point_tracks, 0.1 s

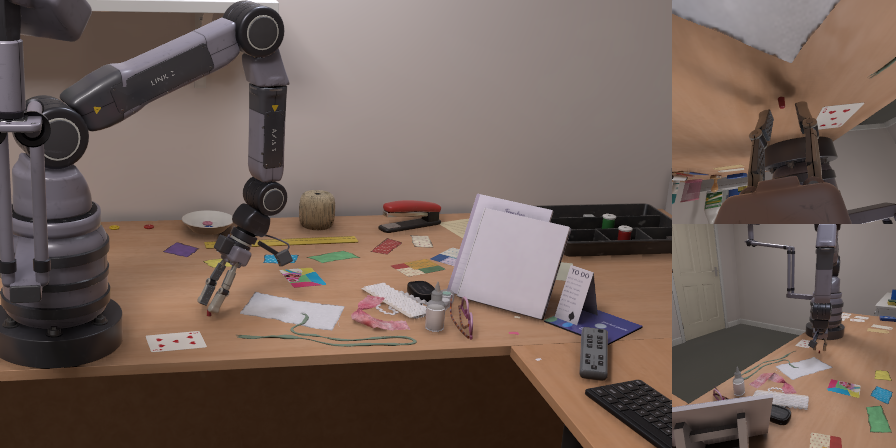R -212 128 1897, -46 89 3, 53 30 -80, 28. Camera 772, 5 -95 -32
0: (242.5, 235.6, 1.894)
1: (203.9, 293.6, 1.916)
2: (216.4, 303.5, 1.878)

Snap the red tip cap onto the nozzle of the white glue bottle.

0: (242.3, 238.4, 1.895)
1: (203.8, 296.3, 1.917)
2: (216.2, 306.3, 1.879)
